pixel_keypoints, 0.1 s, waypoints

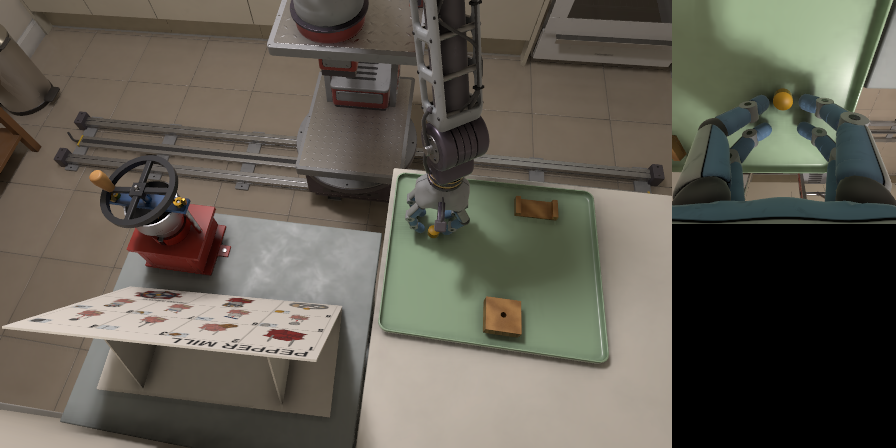R 194 -8 905, 7 47 88, -99 -9 12, 32, tips 19 -23 146, 18 24 147, -18 24 147, -18 -24 147. Base. Camera 832, -7 -46 -88

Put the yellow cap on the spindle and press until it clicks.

R604446506608496506584493505t500500500i500499501m500500500r500500500 B500501500
